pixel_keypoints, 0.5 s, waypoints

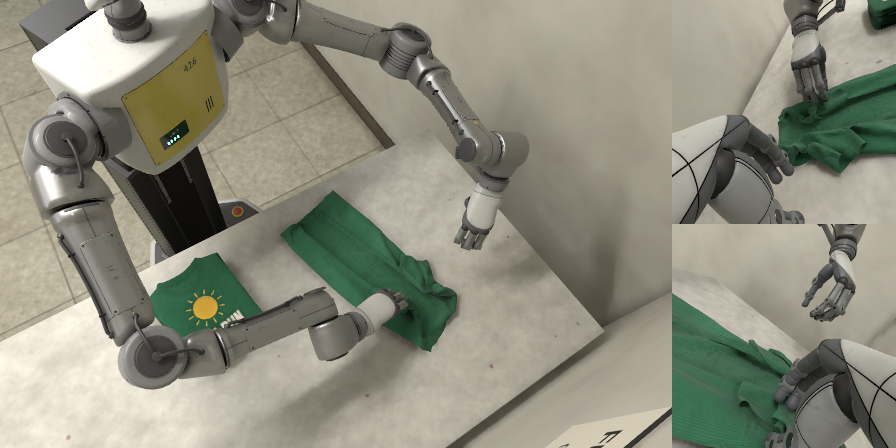R 113 206 1173, 24 26 93, 77 -64 -2, 33, tips 15 26 134, 25 75 135, 6 75 135, -11 76 132. L 308 14 1159, -1 38 92, 27 -89 37, 38, tips 14 -24 134, 25 -77 136, 7 -78 135, -12 -78 131. Base. Camera 1165, 3 -46 -89

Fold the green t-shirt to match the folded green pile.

R538617502542630501550620502t502525493i499488497m500493498r500494500 L640477500628494499624522501t500500500i500501500m500501500r500501500 B500500500
